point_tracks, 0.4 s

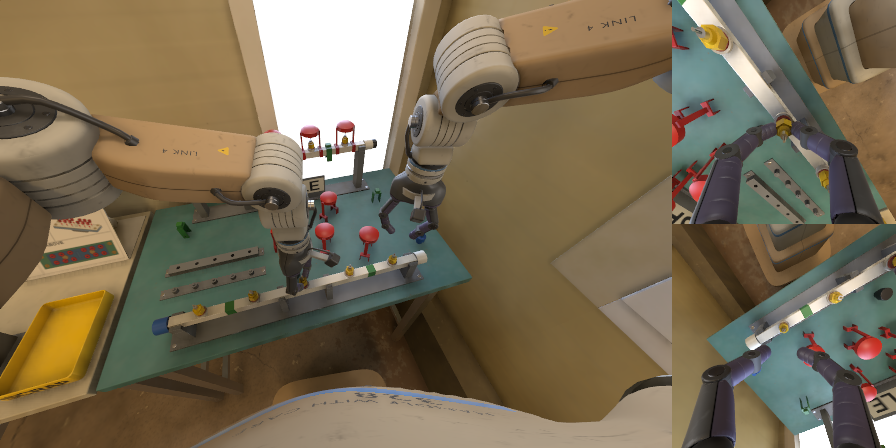R 144 15 484, -1 66 75, -95 -23 19, 30, tips 0 -23 146, 0 23 146. L -77 128 515, 0 66 75, -29 72 -63, 12, tips 0 15 146, 0 -14 146. Base. Camera 587, 0 -66 -75
0: (417.2, 186.5, 0.394)
1: (413.4, 232.7, 0.480)
2: (390.2, 227.4, 0.489)
3: (0.000, -0.023, 0.146)
4: (0.000, 0.023, 0.146)
10: (294.6, 249.0, 0.425)
11: (298.9, 285.1, 0.505)
12: (304.3, 272.7, 0.526)
13: (0.000, 0.015, 0.146)
14: (0.000, -0.014, 0.146)
base: (0.000, 0.000, 0.000)

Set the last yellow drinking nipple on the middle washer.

0: (417.3, 186.5, 0.394)
1: (413.5, 232.7, 0.480)
2: (390.3, 227.4, 0.489)
10: (295.4, 249.9, 0.428)
11: (300.5, 283.1, 0.513)
12: (303.8, 275.5, 0.525)
13: (0.000, 0.002, 0.141)
14: (0.000, 0.005, 0.137)
